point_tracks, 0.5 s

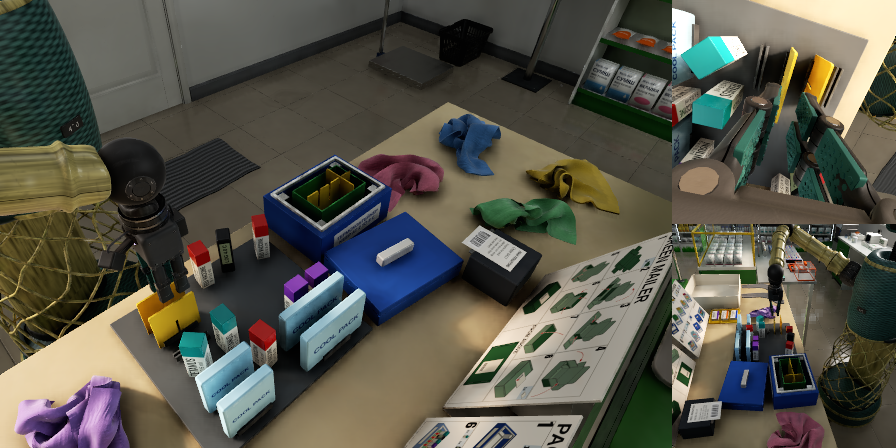R -277 96 742, -5 71 70, -70 -53 48, 18. Base. Camera 756, 6 -72 -69
0: (150.0, 230.5, 0.658)
1: (173.4, 287.9, 0.733)
2: (161.6, 274.4, 0.751)
base: (0.000, 0.000, 0.000)

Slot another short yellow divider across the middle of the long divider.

0: (147.6, 236.9, 0.659)
1: (170.6, 294.0, 0.734)
2: (158.6, 280.4, 0.752)
